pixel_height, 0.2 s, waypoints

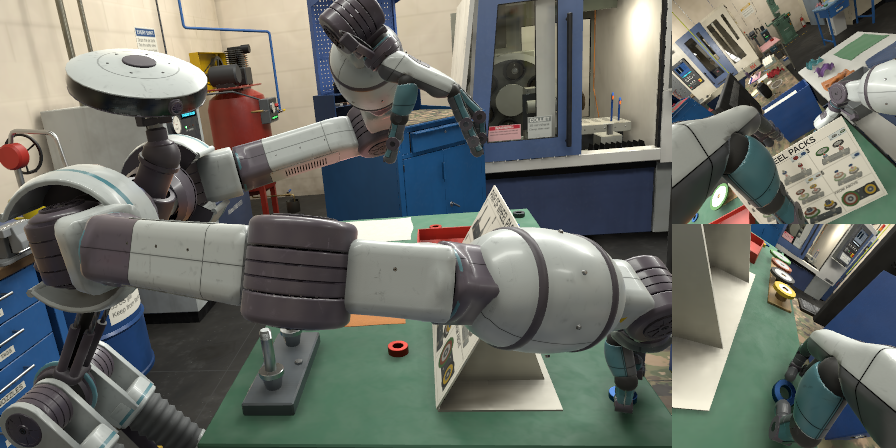R 393 541 744, 1 100 0, 48 -1 88, 19, tips 24 30 134, 26 83 135, 9 56 79. L 147 151 912, 0 100 0, -99 0 13, 119, tips 21 14 152, 30 -130 154, 6 -130 154. Base. Camera 546, -3 28 96, 99 11 0

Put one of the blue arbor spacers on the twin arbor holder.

R623395004499500501499m500500500 L432149395 B500500500
